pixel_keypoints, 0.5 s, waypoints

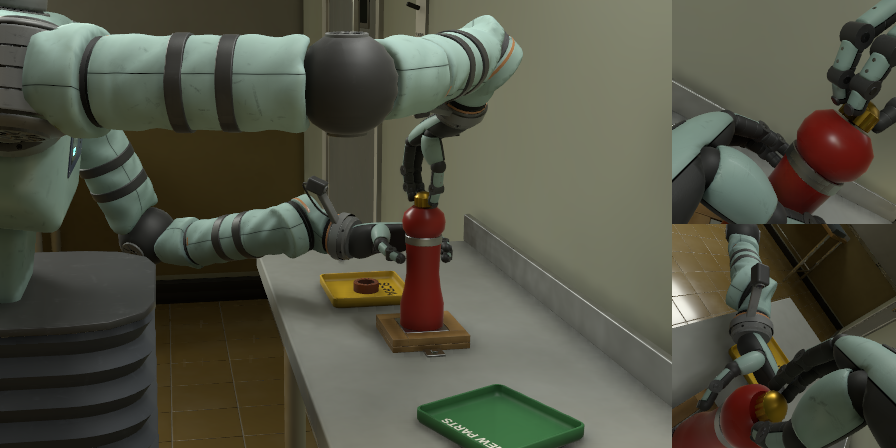R 112 -37 1202, 0 97 23, -41 -21 89, 28, tips 13 19 104, 20 60 106, 5 60 105. L 110 39 1228, 42 32 -85, -91 10 -41, 54, tips 13 -6 105, 20 -73 106, 5 -72 105. Base. Camera 428, 0 -97 -23

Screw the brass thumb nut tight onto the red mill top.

R589312502602458510572453494t500500500i500499500m500500500 L542499501557548500610538502t500500500i500500500m500500500 B500500500
